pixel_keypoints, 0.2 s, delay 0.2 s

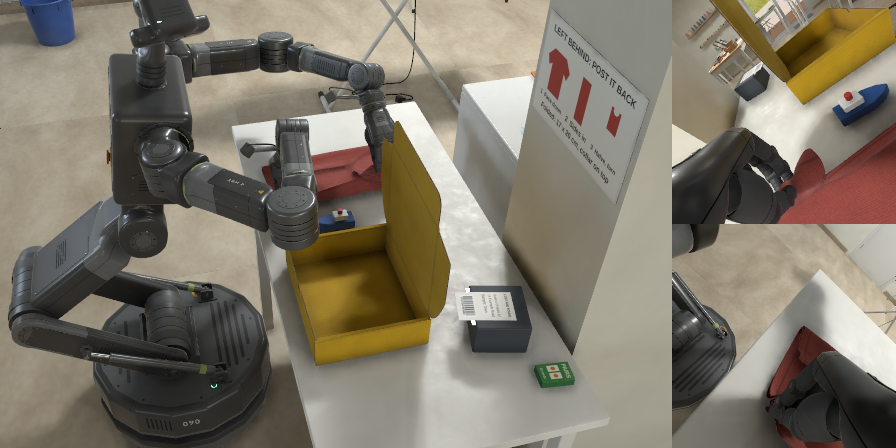R -130 -73 1823, 7 87 49, -31 -45 84, 0, tips 12 48 123, 21 45 124, 1 53 127, -13 47 121, -28 49 109. L 105 -145 1858, 4 83 55, -33 -51 79, 0, tips 16 -43 122, 20 -58 125, 4 -55 124, -13 -52 121, -28 -54 109. Base. Camera 1187, 0 -75 -66

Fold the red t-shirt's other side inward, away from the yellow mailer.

R440385506447456503445452503t509532480i497482490m504486493r500500500l500500500 L534339519534403515537408515t500490496i500508497m500503499r500499500l500500500 B500500500
